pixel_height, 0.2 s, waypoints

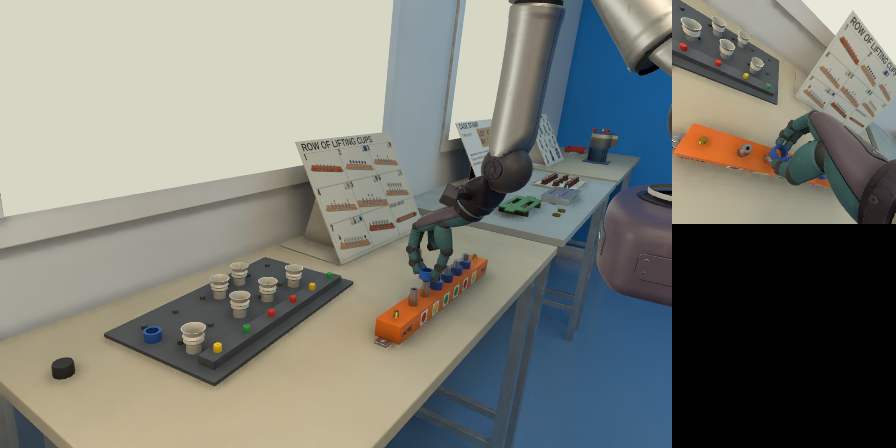R 190 332 830, 0 100 0, -65 0 76, 19, tips 15 30 124, 24 64 125, 7 63 125, -10 42 56, -22 42 51. Base. Camera 418, 2 29 96, 100 -6 0

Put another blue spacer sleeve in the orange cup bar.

R428271082500500500486t501513496i499492498m500493497r500499501l501499501 B501500500
